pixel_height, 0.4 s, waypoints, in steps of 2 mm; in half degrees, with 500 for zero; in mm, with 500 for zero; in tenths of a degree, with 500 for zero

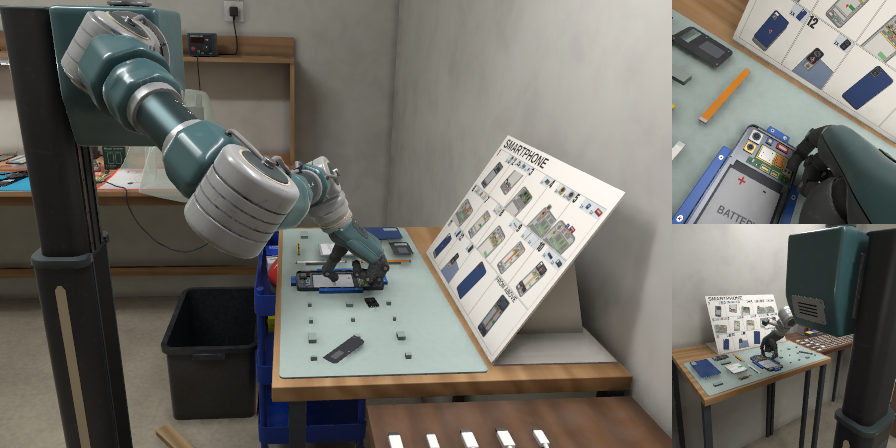R 43 440 918, -15 98 14, 99 14 7, 37, tips 15 11 114, 15 80 114, 7 44 74, -10 40 66, -22 40 59. Base. Camera 1306, 1 33 94, 100 -2 0

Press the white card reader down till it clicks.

R349270440500481501503t500500500i499505502m500500500r500500499l500500500 B500500500
